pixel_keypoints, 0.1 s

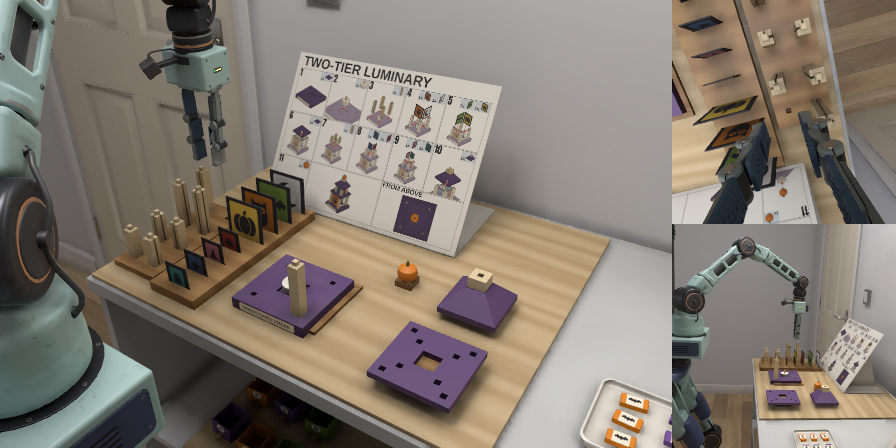R -226 -131 1123, 3 85 52, -82 -28 49, 34. Base. Camera 1447, -3 -85 -53

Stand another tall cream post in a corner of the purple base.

R354283534374382533353372532 B500500500
